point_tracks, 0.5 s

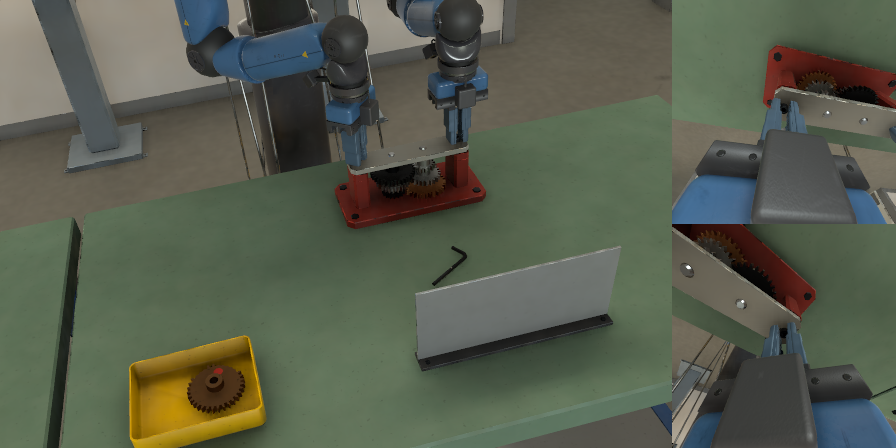R 36 -124 1252, 10 78 62, -50 58 -64, 12. L 223 -165 1274, 10 78 62, -97 23 -13, 12. Base. Camera 807, -10 -77 -63
0: (349.4, 95.3, 1.178)
1: (359.2, 150.0, 1.263)
2: (350.8, 159.0, 1.242)
10: (456.8, 73.8, 1.199)
11: (447.7, 135.0, 1.272)
12: (464.2, 131.3, 1.276)
base: (0.000, 0.000, 0.000)

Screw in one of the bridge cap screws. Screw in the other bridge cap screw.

0: (349.7, 95.5, 1.178)
1: (362.5, 154.0, 1.252)
2: (347.7, 155.3, 1.253)
10: (456.5, 74.3, 1.199)
11: (449.9, 131.3, 1.282)
12: (461.6, 135.8, 1.266)
